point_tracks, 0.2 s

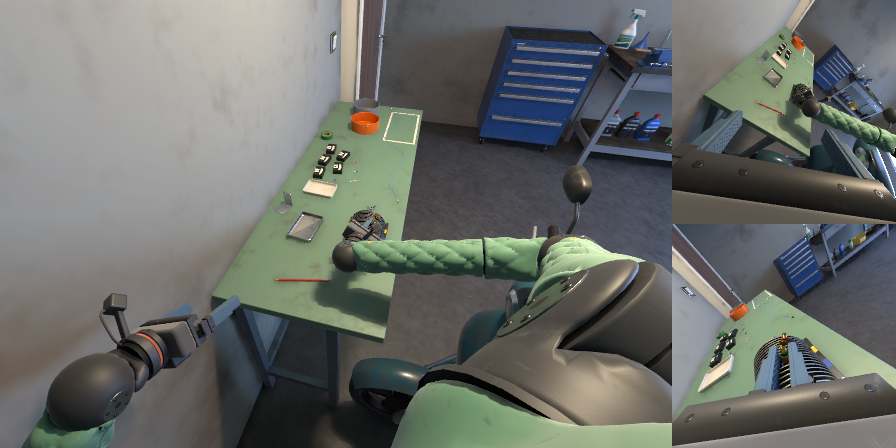R 120 -1 1039, 42 -43 80, 81 57 -12, 14. L -237 153 588, 33 -27 91, 90 -21 -39, 110. Camera 798, 0 -72 -69
0: (358.5, 240.1, 0.944)
1: (367.6, 219.7, 1.041)
2: (376.0, 225.6, 1.037)
10: (152.0, 346.1, 0.479)
11: (234.2, 301.7, 0.562)
12: (182.2, 309.7, 0.613)

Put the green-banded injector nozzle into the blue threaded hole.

0: (358.7, 239.8, 0.943)
1: (369.6, 220.4, 1.040)
2: (374.6, 223.9, 1.037)
10: (151.9, 346.3, 0.479)
11: (234.1, 301.8, 0.562)
12: (182.1, 309.7, 0.613)
